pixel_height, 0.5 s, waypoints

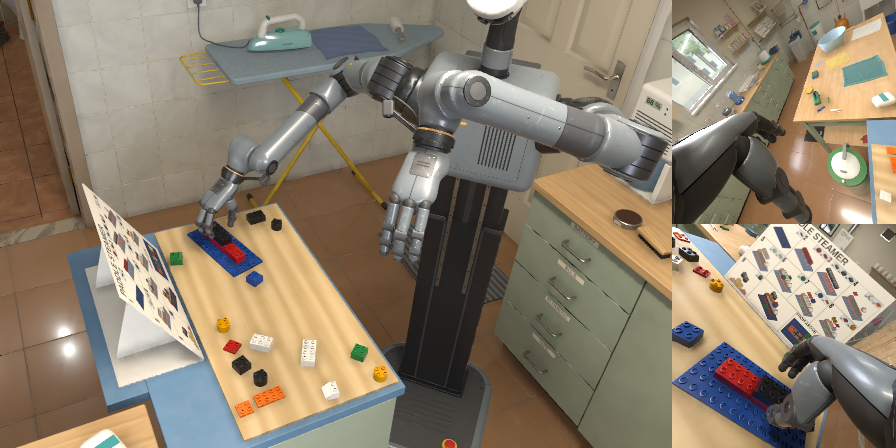R -258 1114 1384, 0 100 -2, -74 -2 -68, 51, tips 16 13 123, 27 80 125, 6 81 124, -13 40 63. L 141 653 826, 0 100 0, 35 0 94, 96, tips 17 13 122, 29 -106 123, 6 -107 125, -18 -107 121. Camera 1191, 3 62 79, 100 -5 0

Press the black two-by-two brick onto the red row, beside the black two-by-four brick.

R225263097501500500501t500500500i500501500m500501500r500500504 L401228538
